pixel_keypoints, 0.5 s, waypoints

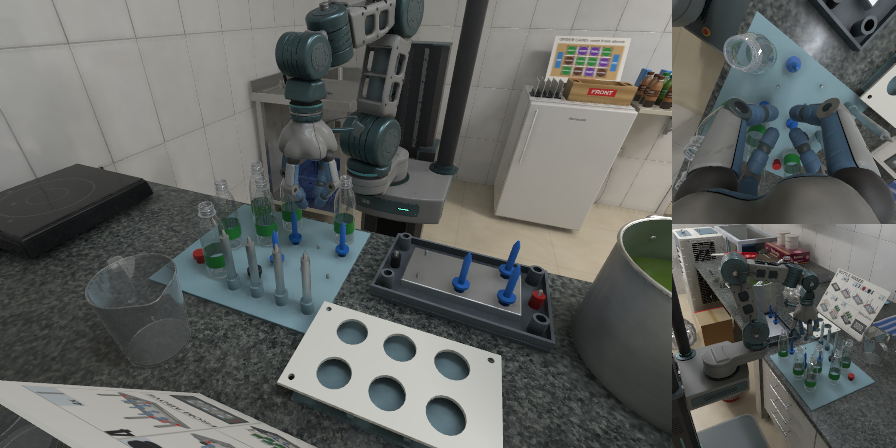R -54 -57 688, 0 84 54, -53 46 -71, 28, tips 0 -23 157, 23 0 157, 0 24 157, -23 0 157. Base. Camera 484, 1 -84 -55

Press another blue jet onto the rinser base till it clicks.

R453388575466459567447471571t500500500i500500500m500500500r500500500 B500500500
